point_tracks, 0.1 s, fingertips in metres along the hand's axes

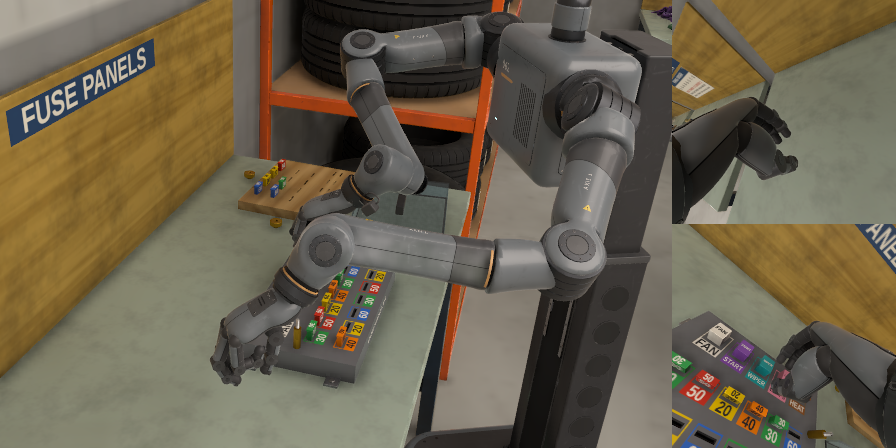R -41 52 1482, -13 87 48, -96 -22 15, 25, tips 17 26 123, 25 67 125, 6 67 125, -13 40 66. L -124 207 1112, -4 89 45, 94 -12 32, 30, tips 17 -24 124, 26 -70 125, 6 -70 124, -13 -40 67. Base. Camera 872, 5 -88 -46
0: (321.4, 194.4, 1.425)
1: (324.9, 252.9, 1.479)
2: (302.6, 247.5, 1.486)
3 thumb: (0.017, 0.026, 0.123)
4 index: (0.025, 0.067, 0.125)
5 middle: (0.006, 0.067, 0.125)
6 ring: (-0.013, 0.040, 0.066)
10: (247.8, 296.3, 1.058)
11: (265.8, 364.1, 1.120)
12: (231.6, 370.6, 1.104)
13 thumb: (0.017, -0.024, 0.124)
14 index: (0.026, -0.070, 0.125)
15 middle: (0.006, -0.070, 0.124)
16 ring: (-0.013, -0.040, 0.067)
base: (0.000, 0.000, 0.000)

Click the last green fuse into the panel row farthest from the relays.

0: (317.0, 183.9, 1.472)
1: (321.0, 240.9, 1.526)
2: (299.4, 235.8, 1.533)
10: (248.1, 296.5, 1.058)
11: (266.1, 364.3, 1.120)
12: (231.7, 370.8, 1.104)
13 thumb: (0.017, -0.023, 0.124)
14 index: (0.025, -0.071, 0.125)
